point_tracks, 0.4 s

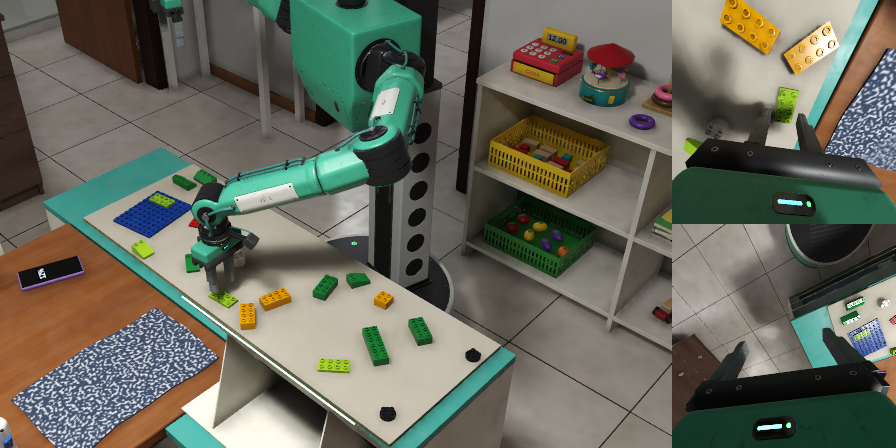R -450 -520 2237, 2 80 59, 51 50 -70, 110. L -252 127 1800, 2 81 59, -61 47 -63, 38. Base. Camera 1224, -1 -81 -59
0: (164.8, -8.8, 2.166)
1: (162.5, 25.8, 2.282)
2: (180.0, 42.0, 2.192)
10: (215.2, 237.2, 1.729)
11: (211.5, 287.4, 1.782)
12: (229.9, 273.9, 1.818)
base: (0.000, 0.000, 0.000)

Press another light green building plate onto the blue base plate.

0: (164.8, -8.8, 2.166)
1: (162.6, 25.8, 2.282)
2: (180.0, 42.0, 2.191)
10: (215.5, 244.4, 1.738)
11: (211.8, 294.1, 1.791)
12: (230.2, 280.6, 1.827)
